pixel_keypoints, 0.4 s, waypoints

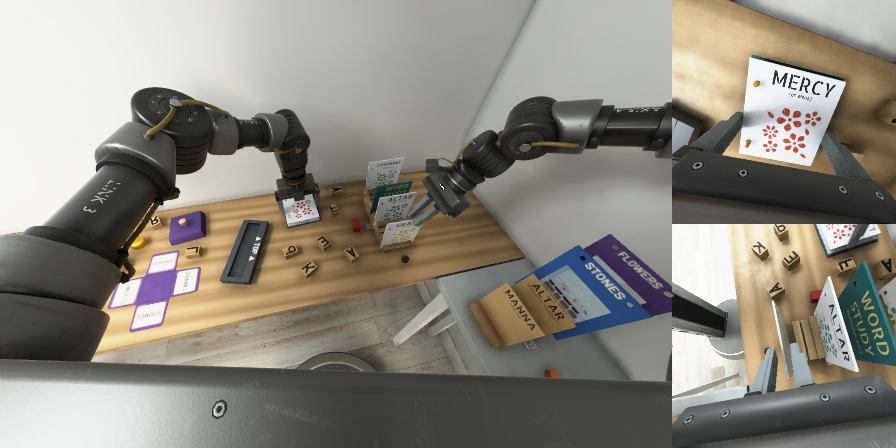R 211 -17 590, -49 60 63, -21 -78 58, 20. L -122 -57 764, 0 60 80, 96 -23 18, 107. Base. Camera 1402, 0 -60 -80

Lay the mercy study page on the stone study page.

R615445511 L459437509480470507447481509 B500500500
